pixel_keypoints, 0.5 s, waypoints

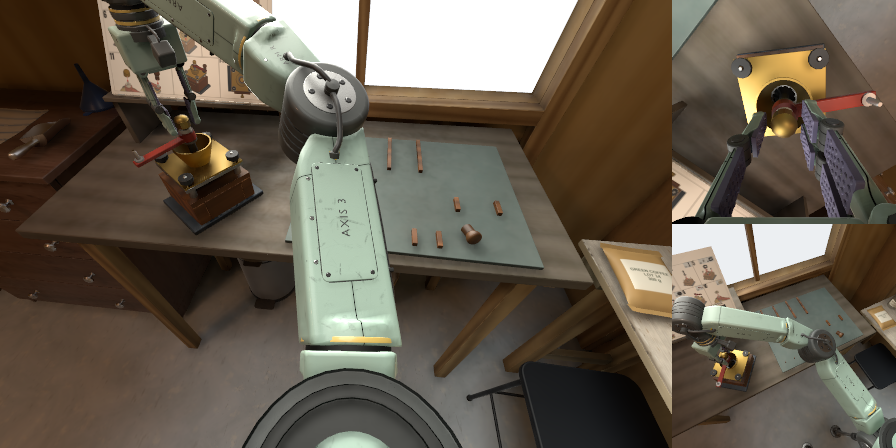R -290 -198 549, 0 67 74, -77 48 -43, 36. Base. Camera 486, 0 -67 -75

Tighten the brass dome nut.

R314233500350338487340343514
